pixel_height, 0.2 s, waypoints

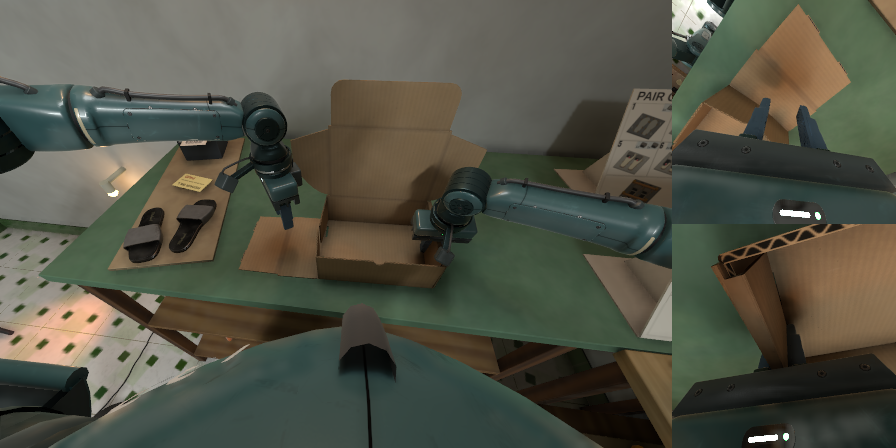R 214 461 344, 3 98 21, -100 1 9, 9. L -110 377 363, -1 100 0, -46 -1 89, 38. Base. Head 5 48. Camera 487, 0 74 67, 100 0 0

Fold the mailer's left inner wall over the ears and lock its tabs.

R426248017500501498497 L256221082501430501462 B500500500 E499500
